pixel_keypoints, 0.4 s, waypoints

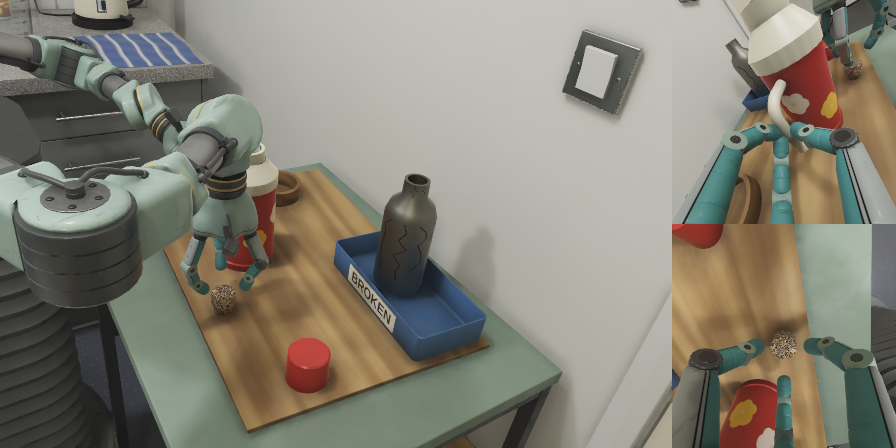R -168 78 856, -11 84 54, -96 -23 16, 52, tips 0 -34 147, 30 17 147, -29 17 147. L -195 -80 1038, 74 61 -29, -59 38 -71, 6, tips 0 16 145, 8 -6 145, -2 -6 143. Base. Camera 622, 11 -83 -54

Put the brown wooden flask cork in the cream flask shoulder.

R388502522405607522370593519t500508500i494497500m508495500 L349376500386437498398428502t498478487i490523487m517513484 B500500500
